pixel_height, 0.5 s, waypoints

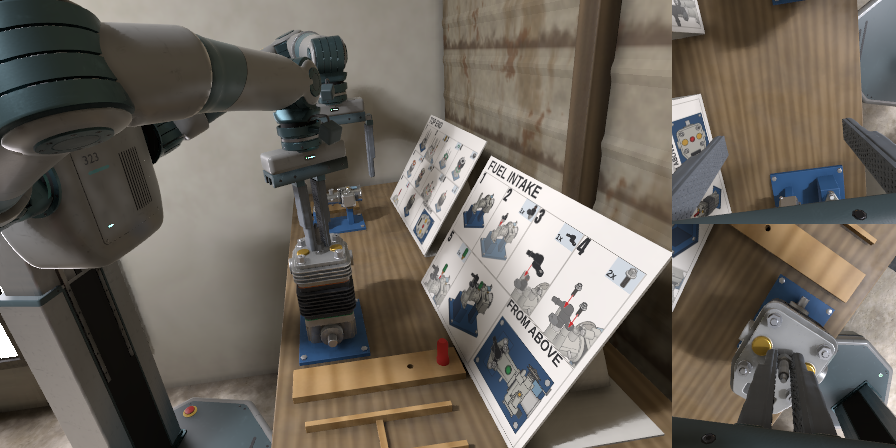R -69 300 639, 1 100 0, -88 1 -47, 15. L -20 271 916, 0 100 -1, -100 0 -7, 126. Base. Camera 493, -5 39 92, 99 13 0

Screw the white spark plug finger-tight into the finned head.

R317239194500576500485 L341174223 B500500500
